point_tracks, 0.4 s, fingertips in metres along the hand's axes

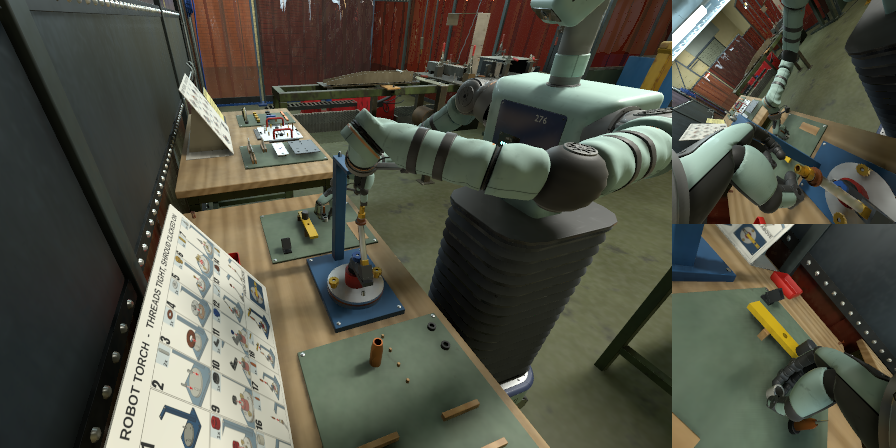R -38 -24 1146, -1 84 55, -94 18 -29, 10, tips 13 28 104, 20 51 105, 5 50 105. L 57 -53 695, -2 83 56, 4 56 -83, 10, tips 15 -23 91, 15 -56 92, 5 -36 62. Base. Camera 624, 1 -84 -55
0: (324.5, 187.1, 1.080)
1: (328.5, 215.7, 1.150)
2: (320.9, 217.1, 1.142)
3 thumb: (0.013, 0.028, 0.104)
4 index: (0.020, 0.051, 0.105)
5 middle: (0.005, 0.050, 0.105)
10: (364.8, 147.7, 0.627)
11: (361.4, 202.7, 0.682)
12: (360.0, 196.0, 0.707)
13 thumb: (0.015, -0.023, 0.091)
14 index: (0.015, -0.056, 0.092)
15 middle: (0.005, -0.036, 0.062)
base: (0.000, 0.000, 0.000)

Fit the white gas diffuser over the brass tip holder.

0: (325.7, 180.9, 1.061)
1: (328.5, 210.6, 1.129)
2: (323.3, 211.6, 1.124)
3 thumb: (0.014, 0.043, 0.099)
4 index: (0.019, 0.044, 0.102)
5 middle: (0.005, 0.042, 0.101)
10: (369.0, 152.8, 0.603)
11: (366.7, 209.5, 0.658)
12: (361.8, 202.5, 0.682)
